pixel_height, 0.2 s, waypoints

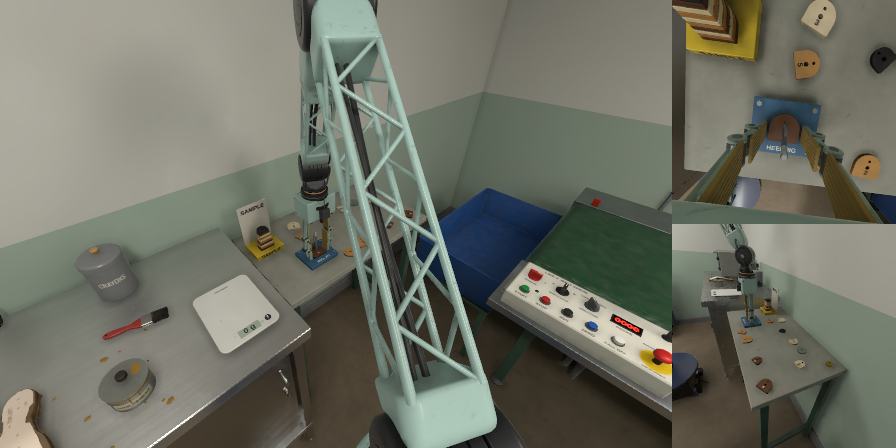R -71 738 825, 0 100 0, 75 0 66, 70. Camera 779, 0 60 80, 100 0 0

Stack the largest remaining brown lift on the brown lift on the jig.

R316244057500500500500
